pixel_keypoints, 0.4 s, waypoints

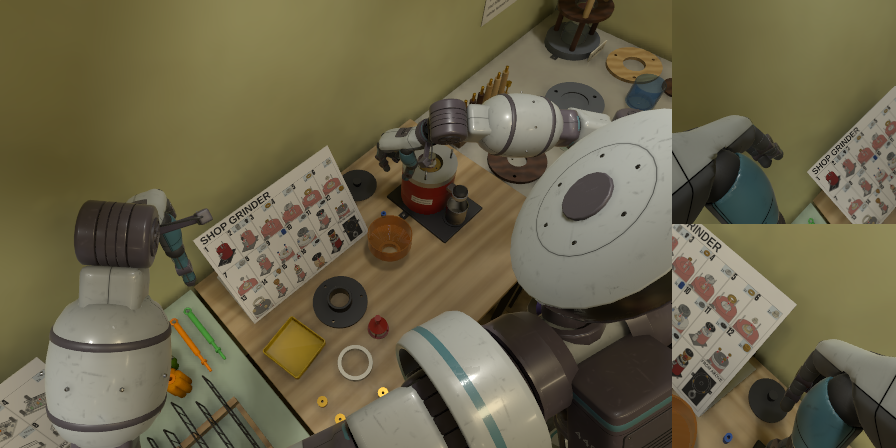R 159 -145 1268, 8 52 85, -82 -45 36, 22, tips 21 27 154, 23 84 155, 8 55 93. L -281 36 833, 9 53 84, 45 73 -51, 119, tips 21 14 152, 30 -130 154, 6 -130 154. Base. Camera 1208, -9 -53 -85

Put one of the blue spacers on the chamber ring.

R553396529557443528547433526t500506499i500496499m501500500 L312472501352575501330486501 B500500500
